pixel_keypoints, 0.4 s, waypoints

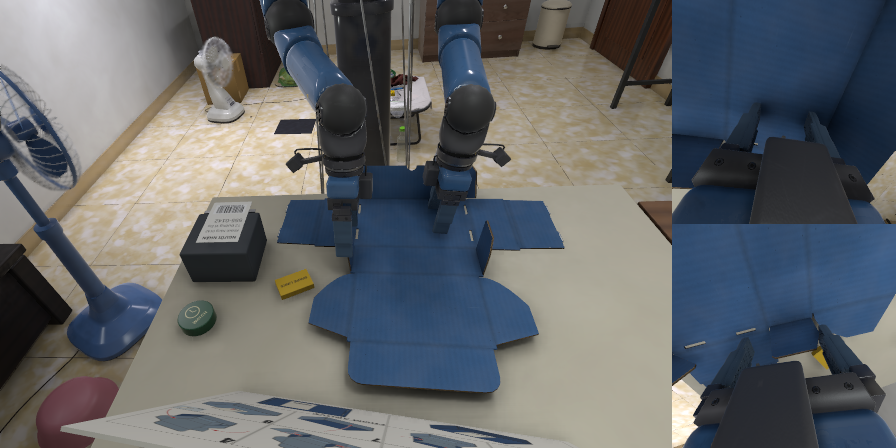R 21 18 702, 5 87 49, -13 50 -86, 94. L 204 -18 770, -5 75 66, 6 -66 75, 64. Base. Camera 1323, -8 -75 -65

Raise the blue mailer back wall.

R507390481514452497508507512 L616416510597470511603513506
